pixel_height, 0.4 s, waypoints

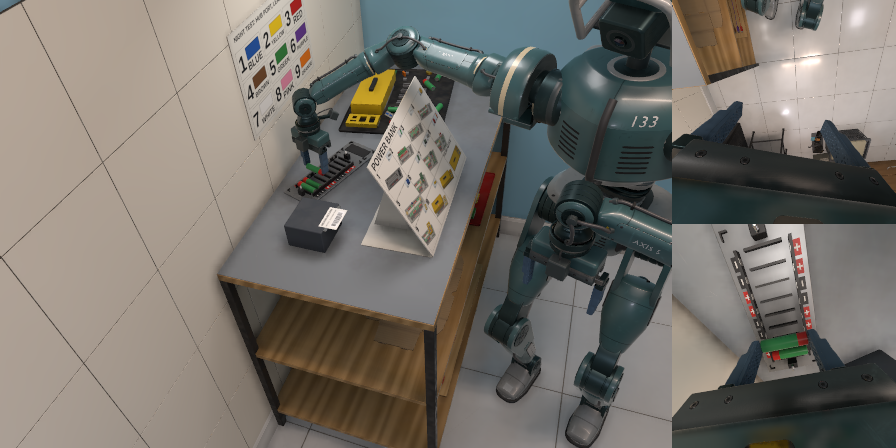R -184 974 1311, 0 100 0, 74 0 -68, 64. L 302 821 653, 0 100 0, 75 0 -66, 110. Base. Camera 1044, -9 68 73, 99 13 0

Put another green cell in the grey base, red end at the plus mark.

R315168056500500501494 L558290223 B500500500
